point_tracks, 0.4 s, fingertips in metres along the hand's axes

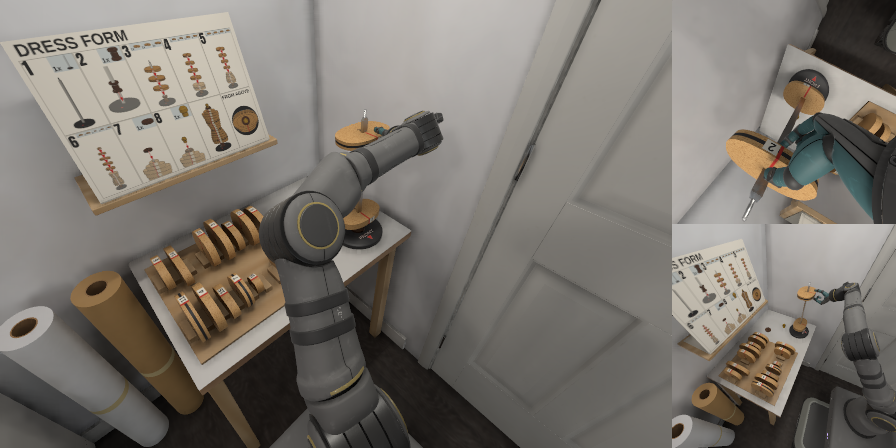R 99 -207 776, -34 -64 69, -3 74 67, 19, tips 12 18 104, 13 61 105, 6 38 55. Base. Camera 718, 0 -74 -67
0: (398.8, 163.3, 0.694)
1: (376.3, 130.7, 0.763)
2: (374.5, 145.5, 0.790)
3 thumb: (0.012, 0.018, 0.104)
4 index: (0.013, 0.061, 0.105)
5 middle: (0.006, 0.038, 0.055)
base: (0.000, 0.000, 0.000)

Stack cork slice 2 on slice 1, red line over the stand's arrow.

0: (392.4, 204.1, 0.770)
1: (372.5, 171.2, 0.840)
2: (370.9, 183.4, 0.867)
3 thumb: (0.012, 0.017, 0.104)
4 index: (0.013, 0.062, 0.105)
5 middle: (0.006, 0.037, 0.061)
